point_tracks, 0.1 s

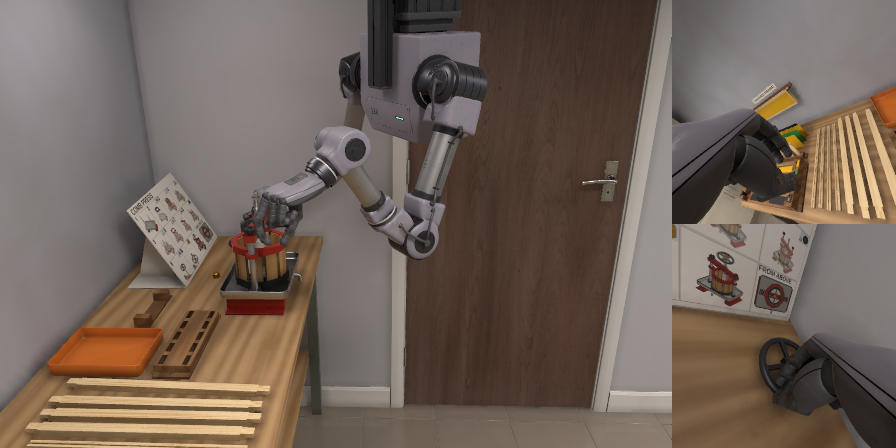R -313 74 2066, 3 94 35, -65 -25 72, 4, tips 14 37 125, 21 56 125, 5 55 126, -11 40 62, -27 38 57. L -117 26 1073, -21 96 17, 87 10 49, 22, tips 15 -28 124, 22 -66 126, 5 -65 125, -11 -40 66, -27 -37 60. Base. Camera 815, -3 -93 -36
0: (247.1, 212.3, 2.024)
1: (251.6, 244.0, 2.057)
2: (248.1, 242.2, 2.075)
3: (0.014, 0.037, 0.125)
4: (0.021, 0.056, 0.125)
5: (0.005, 0.055, 0.126)
6: (-0.011, 0.040, 0.062)
7: (-0.027, 0.038, 0.057)
10: (286.0, 175.3, 1.053)
11: (284.0, 237.8, 1.083)
12: (263.6, 235.8, 1.063)
13: (0.015, -0.028, 0.124)
14: (0.022, -0.066, 0.126)
15: (0.005, -0.065, 0.125)
16: (-0.011, -0.040, 0.066)
17: (-0.027, -0.037, 0.060)
base: (0.000, 0.000, 0.000)

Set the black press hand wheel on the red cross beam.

0: (246.1, 208.3, 2.017)
1: (250.6, 239.9, 2.052)
2: (247.6, 238.5, 2.066)
3: (0.019, 0.072, 0.108)
4: (0.020, 0.040, 0.119)
5: (0.005, 0.039, 0.117)
6: (-0.011, 0.040, 0.059)
7: (-0.027, 0.038, 0.055)
10: (286.0, 175.2, 1.053)
11: (284.0, 237.7, 1.083)
12: (263.7, 235.7, 1.063)
